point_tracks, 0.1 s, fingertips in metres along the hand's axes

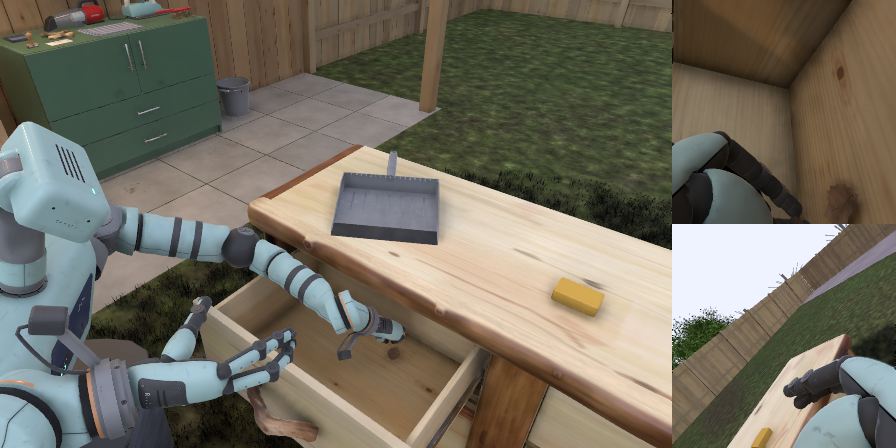R -92 98 470, 43 -47 77, 90 29 -32, 81, tips 13 -10 103, 18 89 104, 3 90 105. L 127 273 1102, 10 47 88, -99 2 10, 0, tips 12 -30 105, 14 -47 105, 5 -37 62. Camera 1556, 0 -82 -57
0: (156.3, 415.3, 0.377)
1: (202.0, 303.6, 0.486)
2: (286.6, 339.4, 0.454)
3 thumb: (0.013, -0.010, 0.103)
4 index: (0.018, 0.089, 0.104)
5 middle: (0.003, 0.090, 0.105)
10: (389.3, 325.1, 0.997)
11: (384.8, 339.6, 1.103)
12: (393.4, 339.7, 1.101)
13 thumb: (0.012, -0.030, 0.105)
14 index: (0.014, -0.047, 0.105)
15 middle: (0.005, -0.037, 0.062)

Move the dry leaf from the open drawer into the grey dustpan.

0: (156.3, 415.0, 0.377)
1: (202.1, 303.5, 0.486)
2: (286.6, 339.2, 0.454)
10: (387.5, 326.1, 1.005)
11: (381.7, 340.6, 1.112)
12: (396.0, 341.0, 1.107)
13 thumb: (0.012, -0.021, 0.105)
14 index: (0.013, -0.058, 0.105)
15 middle: (0.005, -0.037, 0.063)
